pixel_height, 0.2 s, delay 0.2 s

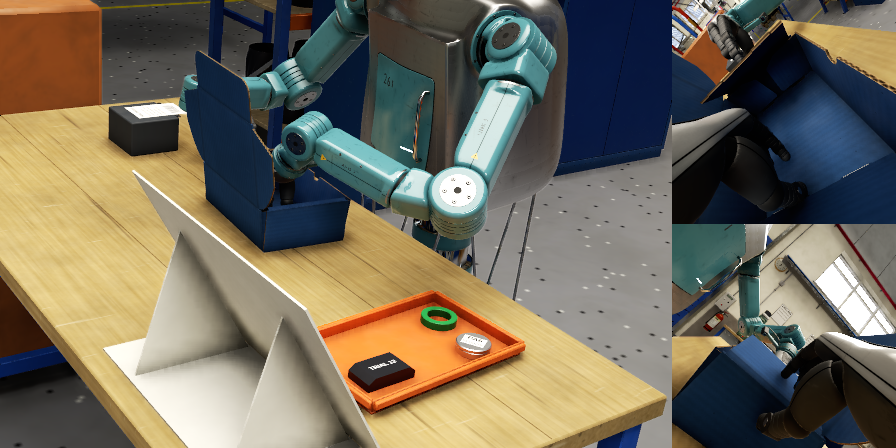R -109 678 1857, 37 67 -64, 34 -74 -58, 35, tips 15 13 124, 15 82 126, 6 43 74. L -50 748 1708, 1 100 -2, 64 -2 -77, 20, tips 16 -21 124, 16 -68 124, 6 -43 72. Base. Camera 765, 4 40 92, 100 -9 0

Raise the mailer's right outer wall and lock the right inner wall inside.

R247161073535501519489t500508500i501491500m500500500 L271223011499500498504t500501500i500495501m500500500 B500500500
